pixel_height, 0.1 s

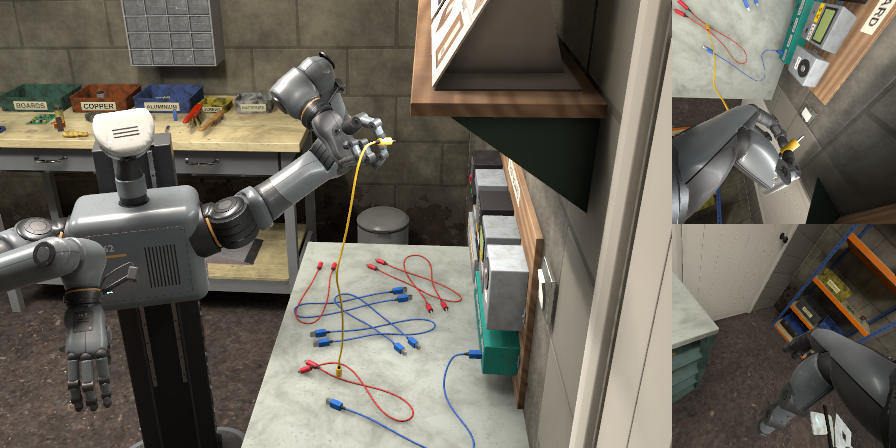R -440 800 1000, 0 100 0, 19 0 -98, 96, tips 17 -13 122, 29 106 123, 6 107 125, -18 107 121. L 71 441 1200, 72 -22 -66, -15 -98 16, 0, tips 26 -34 107, 25 -57 109, 6 -44 64, -13 -42 57. Base. Camera 1002, -1 45 89, 100 3 0

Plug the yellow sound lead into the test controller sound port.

R102379201 L383121604495505489501t501483491i499517488m500500500r500501501 B500500500
